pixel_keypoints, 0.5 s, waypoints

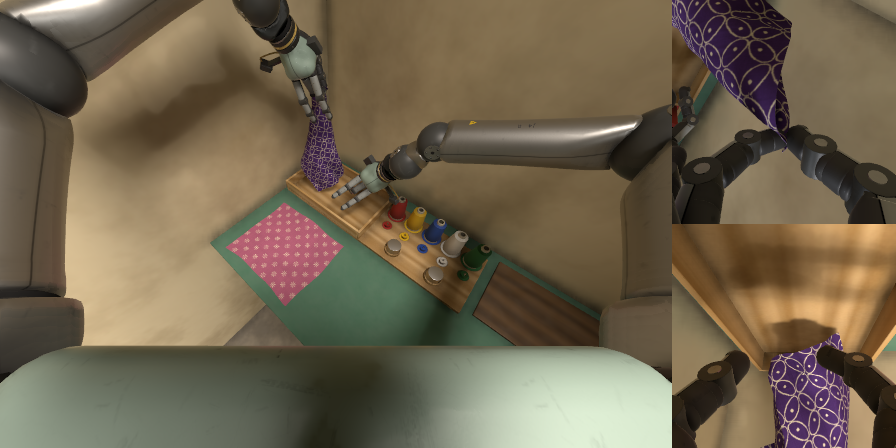R 79 -133 728, -35 3 94, -72 63 -29, 46, tips 0 -33 145, 23 102 129, 0 30 147, -23 103 129. L -35 -352 577, 41 9 91, 6 -100 7, 0, tips 0 10 144, 23 -78 145, 0 -4 144, -23 -78 145. Base. Head 0 56. Camera 1454, 0 -56 -83

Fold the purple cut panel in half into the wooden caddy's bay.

R544421486531424491515445486t500499500i500500500m500500500r500500500 L458232475487283478484294483t500488495i500499500m500515492r500500500 B500500500
